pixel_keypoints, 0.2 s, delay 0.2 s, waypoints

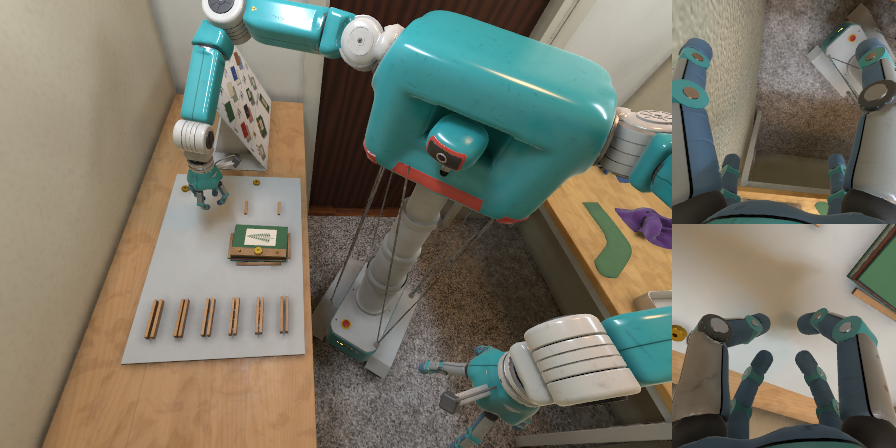R -350 -69 877, -14 59 79, -19 77 -61, 34, tips 0 -24 123, 23 0 123, 0 23 123, -23 0 123. L 199 255 467, -13 59 80, -87 -46 20, 126, tips 0 73 123, 73 0 123, 0 -73 123, -73 0 123. Base. Camera 793, 13 -59 -79

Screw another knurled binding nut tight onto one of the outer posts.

R346391548355429541356448546t500500500i500500500m500500500r500500500 L679730500587713500680796500 B500500500
